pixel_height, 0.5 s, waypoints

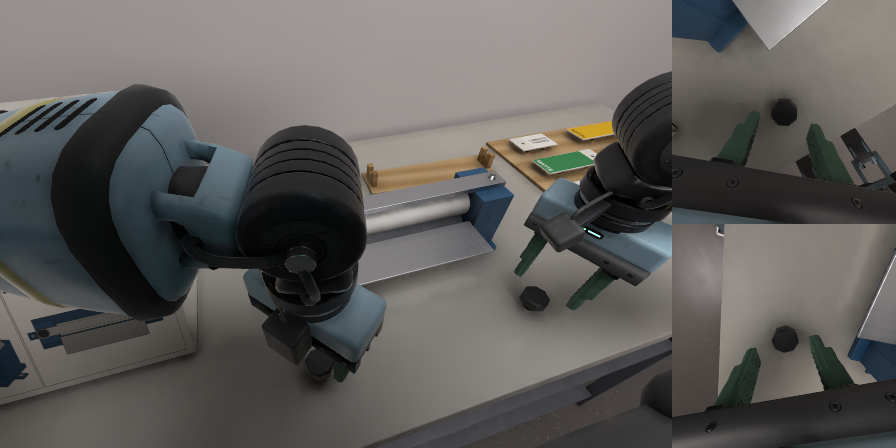R 267 329 230, 0 100 1, -67 -1 75, 54. L -19 332 143, -1 100 0, 83 1 -55, 52. Base. Head -16 45. Camera 390, 0 70 71, 100 0 0

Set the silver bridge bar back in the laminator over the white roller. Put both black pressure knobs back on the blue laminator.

R534298018499491500500 L319363016500476499500 B500500500 E500500
